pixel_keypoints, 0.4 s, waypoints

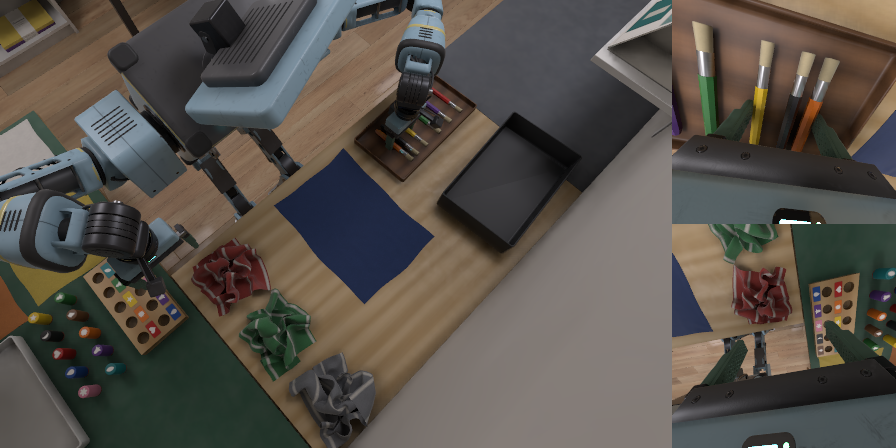R -334 78 782, 0 33 94, -71 66 -23, 110. L 184 -255 1132, 0 33 95, -69 68 -24, 80. Base. Camera 1004, 0 -33 -94

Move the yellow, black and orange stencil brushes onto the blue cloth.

R305532500 L569330500552383501572352499
